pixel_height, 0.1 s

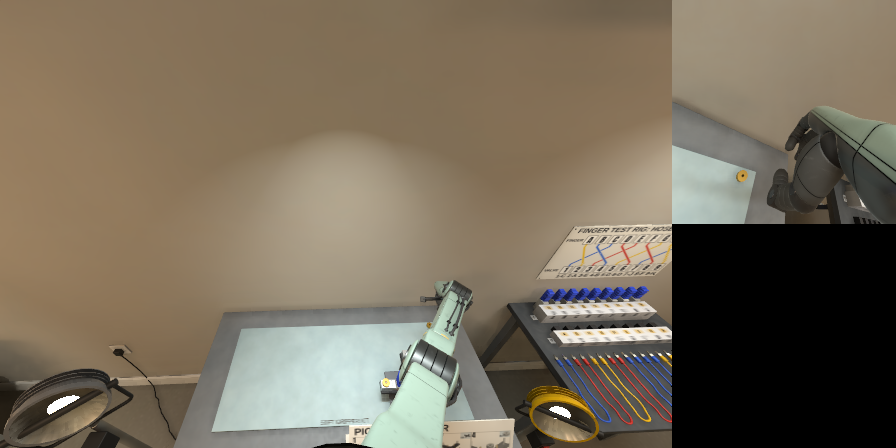R 424 866 600, 13 99 -3, 24 0 97, 21, tips 22 28 128, 23 84 130, 8 53 89, -13 48 80. Base. Camera 1030, 0 60 80, 100 0 0

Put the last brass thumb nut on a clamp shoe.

R437308144500500500499t500500500i499500500m500500500r500500500 B500500500
